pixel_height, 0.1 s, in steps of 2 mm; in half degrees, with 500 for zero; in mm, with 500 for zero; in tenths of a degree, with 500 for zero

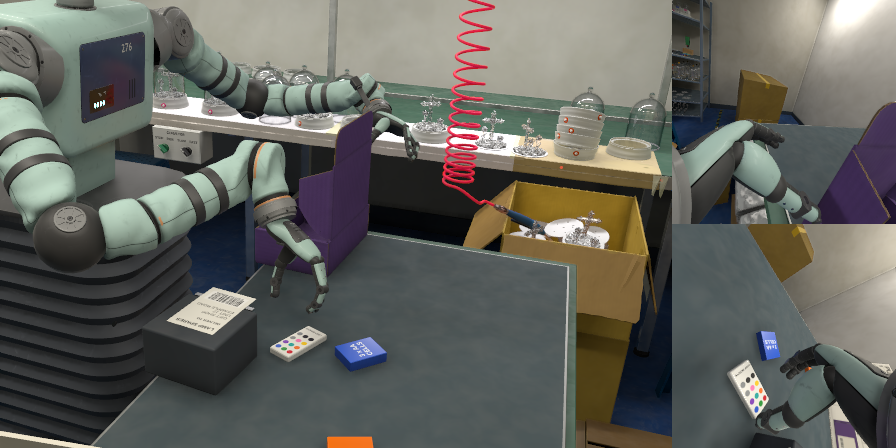R -42 510 916, -16 96 -22, 84 1 -55, 57, tips 12 4 105, 17 74 105, 3 74 105. L 122 421 1384, -27 49 -83, -95 0 31, 81, tips 13 10 103, 18 -88 105, 3 -89 106. Base. Camera 1416, 2 39 92, 100 -4 0

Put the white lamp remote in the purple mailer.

R299304450496513501499t500500500i500500500m500500500 L387150497t500500500i500498500m500500500 B500500500
